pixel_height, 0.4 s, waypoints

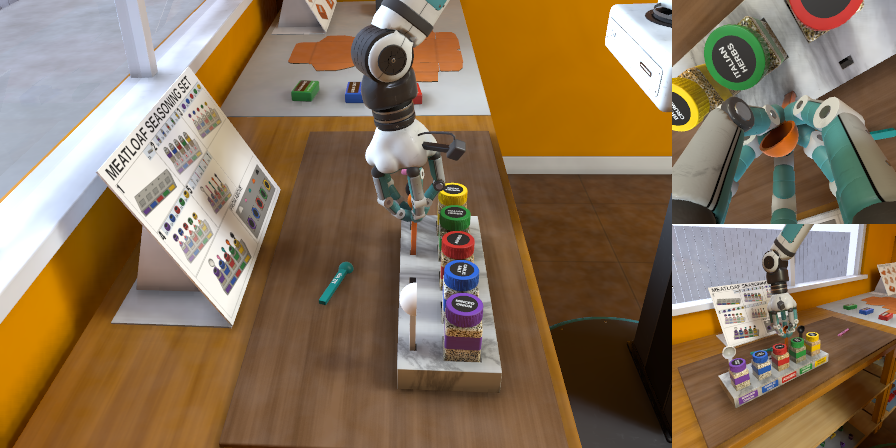R 96 534 886, 18 98 -2, -98 18 8, 5, tips 0 -11 146, 12 -4 146, 6 8 146, -6 8 146, -11 -4 146. Base. Camera 660, -2 53 85, 100 4 0

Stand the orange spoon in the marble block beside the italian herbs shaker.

R412212121500500500495t500511494i483503489m491488491r510485488l518505488 B500500500
